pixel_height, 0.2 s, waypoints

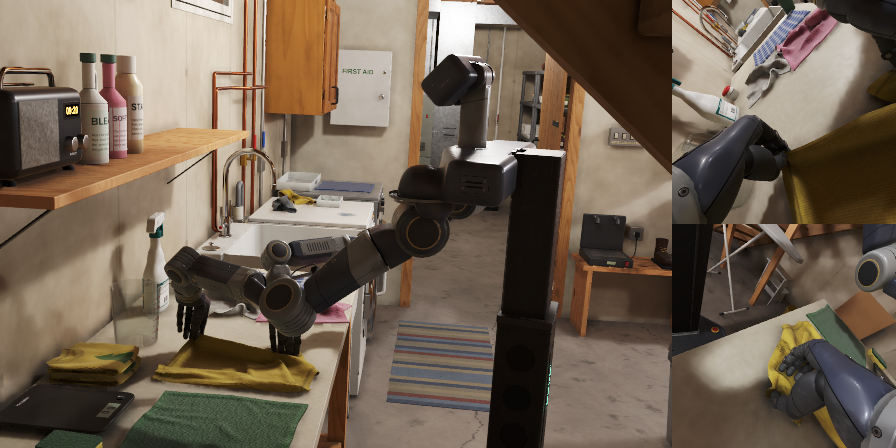R -84 657 1668, 2 100 -5, 27 -5 -96, 32, tips 15 26 123, 21 72 125, 4 74 126, -13 70 122, -28 72 109. L -308 635 1671, -9 100 1, -7 1 -100, 0, tips 11 -52 119, 19 -56 126, 1 -56 125, -12 -50 122, -28 -52 109. Base. Camera 673, 1 20 98, 100 -4 0

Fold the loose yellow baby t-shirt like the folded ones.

R289350013500500500482t501515496i500491498m500495498r500498500l500499500 L195336038t508480488i500519492m503510495r500500500l500500500 B500500500
